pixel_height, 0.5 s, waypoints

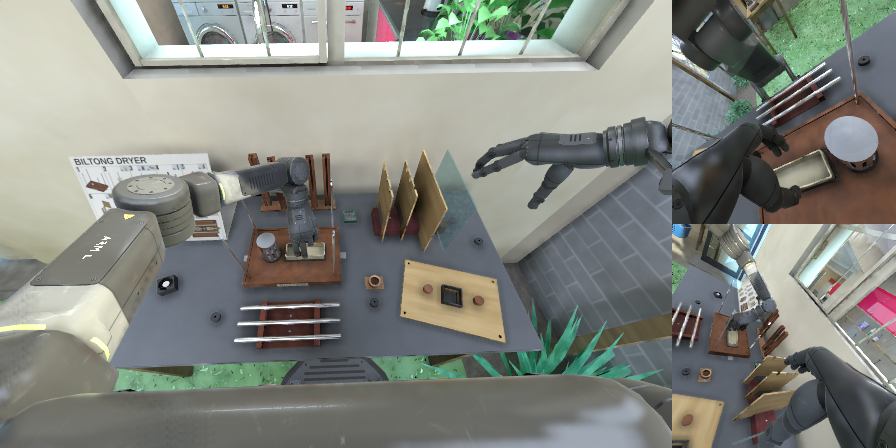R 330 337 331, -17 98 12, -82 -21 53, 96, tips 15 -12 123, 21 106 124, 4 106 125, -13 107 122, -28 104 102. L -108 618 377, -1 100 9, -20 -9 98, 52, tips 15 -14 124, 24 -81 125, 6 -81 125, -10 -41 66, -21 -39 59. Base. Head -2 54. Camera 712, 0 81 59, 100 0 0

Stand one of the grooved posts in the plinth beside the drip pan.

R505186374t500500500r500500500 L297226158497434498488t500494500i500508500m500506500r500501500l500500501 B500500500 E500500
